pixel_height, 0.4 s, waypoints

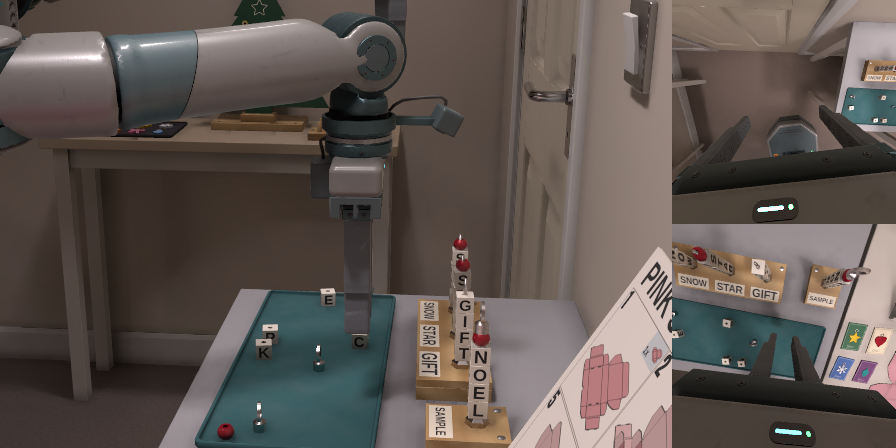R 24 366 886, 1 100 0, -7 0 -100, 28. L 80 154 1449, 0 100 0, 9 0 -100, 128. Camera 468, 0 29 96, 100 0 0

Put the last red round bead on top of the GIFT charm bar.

R223386057501503501500 L388037314500500500500
